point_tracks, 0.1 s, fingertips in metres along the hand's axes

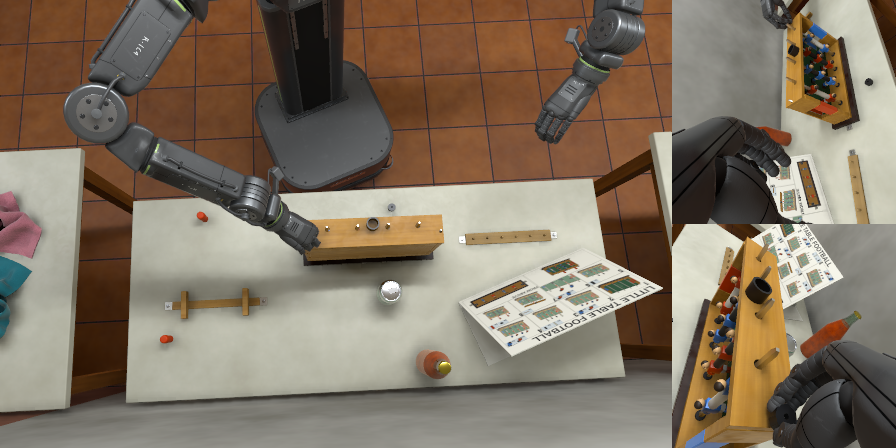R -69 22 1106, 1 21 98, 88 46 -10, 8, tips 3 29 103, 18 46 104, 3 54 106, -11 46 102, -23 47 92. L 446 -204 1020, 21 46 86, 78 -61 13, 50, tips 13 -8 105, 18 -71 105, 3 -71 105, -11 -71 102, -23 -73 92. Base. Camera 1946, 0 -21 -98
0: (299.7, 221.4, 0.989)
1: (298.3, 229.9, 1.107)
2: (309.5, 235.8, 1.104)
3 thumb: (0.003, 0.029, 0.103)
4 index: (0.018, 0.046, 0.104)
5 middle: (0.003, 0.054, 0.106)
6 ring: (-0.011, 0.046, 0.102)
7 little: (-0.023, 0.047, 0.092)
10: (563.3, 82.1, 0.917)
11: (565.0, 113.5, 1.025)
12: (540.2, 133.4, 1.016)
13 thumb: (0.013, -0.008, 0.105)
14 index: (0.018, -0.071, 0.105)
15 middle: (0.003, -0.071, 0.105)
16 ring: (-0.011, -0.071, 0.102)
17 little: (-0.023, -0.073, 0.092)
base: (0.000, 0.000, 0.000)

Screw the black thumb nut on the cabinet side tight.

0: (299.7, 223.1, 0.987)
1: (299.6, 231.8, 1.106)
2: (307.1, 236.8, 1.104)
3 thumb: (0.025, 0.070, 0.074)
4 index: (0.017, 0.029, 0.094)
5 middle: (0.004, 0.034, 0.095)
6 ring: (-0.011, 0.045, 0.102)
10: (563.2, 82.1, 0.917)
11: (565.0, 113.4, 1.025)
12: (540.0, 133.5, 1.016)
13 thumb: (0.012, -0.008, 0.105)
14 index: (0.018, -0.071, 0.106)
15 middle: (0.004, -0.070, 0.105)
